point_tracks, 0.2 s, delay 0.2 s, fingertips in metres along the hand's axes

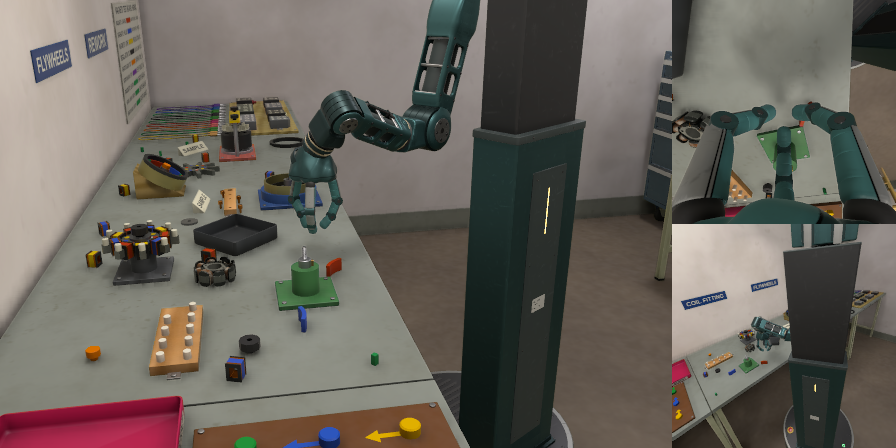R -44 -2 1316, 1 94 33, 80 19 -56, 24, tips 0 -20 153, 17 10 152, -18 10 153. Base. Camera 1321, -2 -94 -34
0: (312.1, 164.6, 1.277)
1: (304.9, 219.9, 1.329)
2: (321.8, 223.9, 1.304)
3 thumb: (0.000, -0.020, 0.153)
4 index: (0.017, 0.010, 0.152)
5 middle: (-0.018, 0.010, 0.153)
base: (0.000, 0.000, 0.000)

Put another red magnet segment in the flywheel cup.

0: (331.4, 184.3, 1.242)
1: (323.8, 240.3, 1.295)
2: (342.2, 244.4, 1.271)
4 index: (0.017, 0.011, 0.152)
5 middle: (-0.018, 0.010, 0.152)
